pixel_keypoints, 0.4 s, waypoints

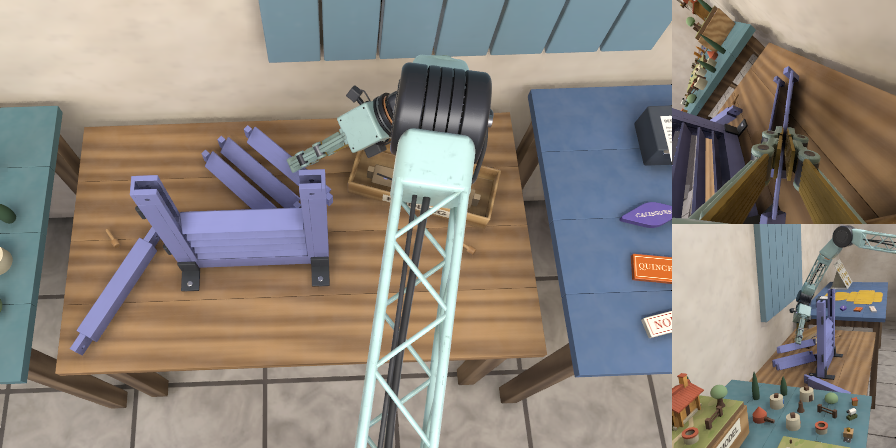R -82 -140 1494, -77 33 54, 48 -25 84, 5. Camera 1428, 0 -37 -93

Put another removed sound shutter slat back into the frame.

R488341393447396399450392396
